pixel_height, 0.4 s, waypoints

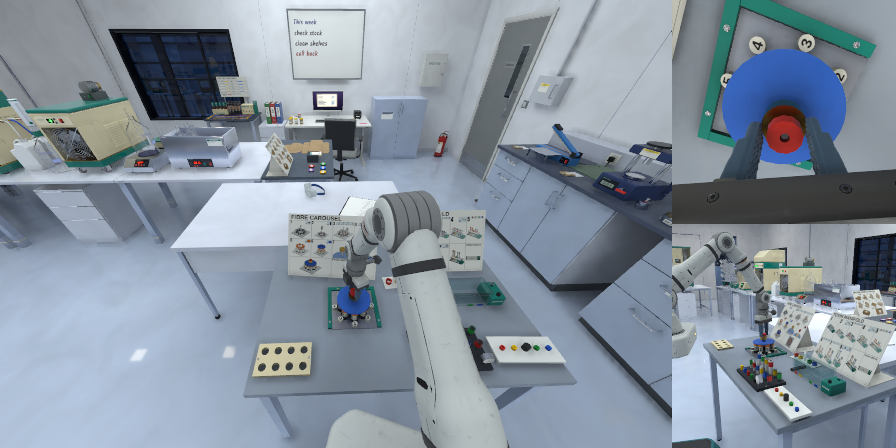R 72 739 543, 0 100 0, 46 0 -89, 39. Base. Camera 857, 0 60 80, 100 0 0

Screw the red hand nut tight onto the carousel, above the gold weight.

R353290119499397501500 B500500500
